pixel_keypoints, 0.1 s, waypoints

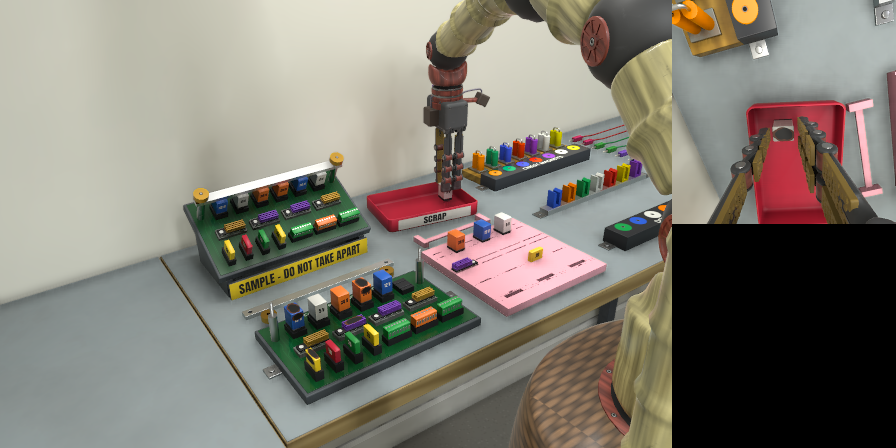R 241 -102 1319, 7 89 45, 32 41 -85, 36. Base. Camera 589, -6 -89 -46

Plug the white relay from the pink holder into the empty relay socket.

R627332444618409447632422445 B500500500
